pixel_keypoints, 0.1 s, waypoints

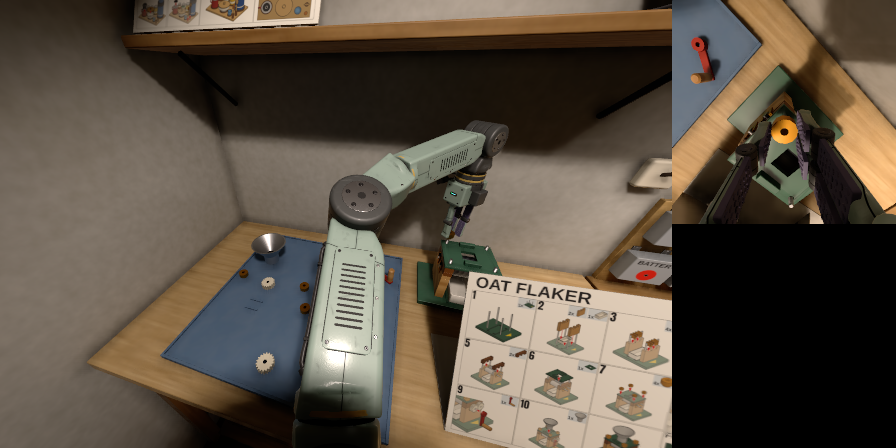R 325 15 632, 0 83 56, 88 -26 39, 26. Base. Camera 551, 0 -83 -56

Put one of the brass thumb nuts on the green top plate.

R627452505609511507618506501 B500500500
